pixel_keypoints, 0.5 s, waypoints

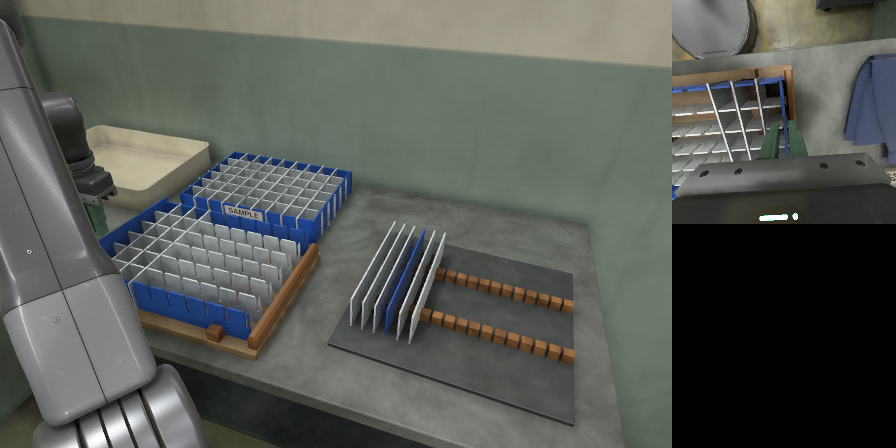R -460 7 872, 0 83 56, -94 -19 29, 13. Base. Camera 630, 0 -83 -56

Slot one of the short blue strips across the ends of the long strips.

R249453528275533526262528526 B500500500
